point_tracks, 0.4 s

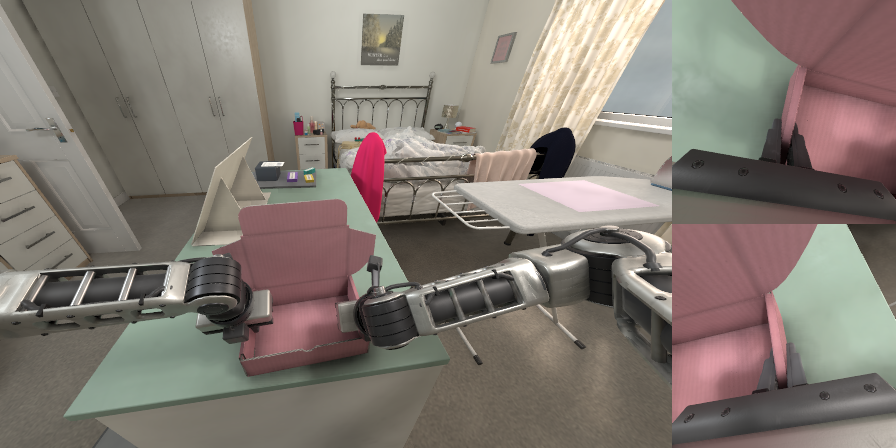R 45 190 503, -13 29 95, 98 -10 16, 9. L -174 210 458, -7 62 78, 98 -9 17, 9. Base. Head -8 32. Camera 460, 0 -85 -53
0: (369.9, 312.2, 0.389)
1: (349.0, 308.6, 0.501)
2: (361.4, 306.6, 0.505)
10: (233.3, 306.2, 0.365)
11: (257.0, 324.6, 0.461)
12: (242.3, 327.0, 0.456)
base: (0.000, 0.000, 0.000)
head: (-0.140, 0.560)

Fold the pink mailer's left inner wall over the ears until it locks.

0: (370.2, 314.9, 0.393)
1: (351.5, 310.0, 0.506)
2: (360.0, 308.7, 0.509)
10: (231.1, 324.6, 0.354)
11: (253.5, 321.1, 0.466)
12: (243.3, 322.8, 0.462)
